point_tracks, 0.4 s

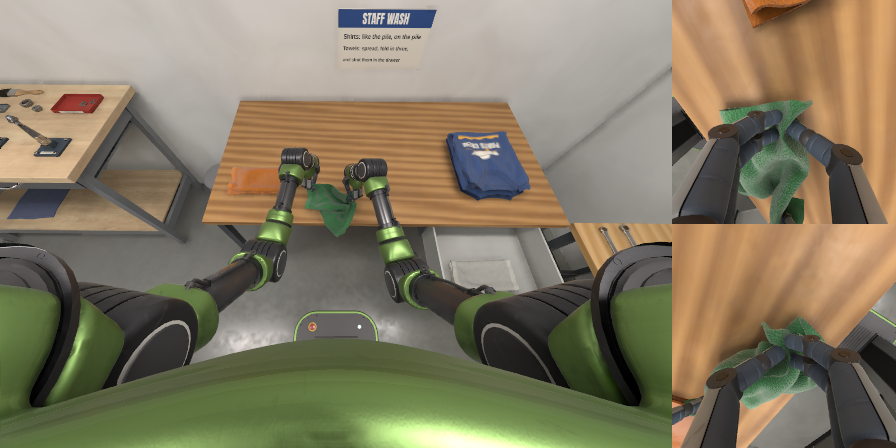R 60 -122 926, -6 45 89, 55 76 -35, 0, tips 0 -7 142, 12 9 145, -12 9 145. L -101 -168 959, 0 45 89, 42 -81 41, 5, tips 0 11 145, 12 -10 146, -12 -12 146. Base. Head 0 63. Camera 1663, 0 -45 -89
0: (353.4, 174.9, 0.819)
1: (348.2, 191.8, 0.930)
2: (351.0, 195.3, 0.923)
3: (0.000, -0.007, 0.142)
4: (0.012, 0.009, 0.145)
5: (-0.012, 0.009, 0.145)
10: (308.4, 164.6, 0.852)
11: (312.7, 181.5, 0.964)
12: (310.0, 185.9, 0.954)
13: (0.000, 0.011, 0.145)
14: (0.012, -0.010, 0.146)
15: (-0.012, -0.012, 0.146)
base: (0.000, 0.000, 0.000)
head: (-0.002, 1.099)

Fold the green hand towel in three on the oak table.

0: (345.5, 183.0, 0.804)
1: (339.4, 199.2, 0.914)
2: (342.6, 202.6, 0.908)
3: (0.000, 0.009, 0.133)
4: (0.012, -0.005, 0.138)
5: (-0.012, -0.007, 0.138)
10: (308.4, 164.6, 0.852)
11: (312.5, 181.8, 0.963)
12: (310.2, 185.5, 0.955)
13: (0.000, 0.010, 0.144)
14: (0.012, -0.008, 0.145)
15: (-0.012, -0.009, 0.145)
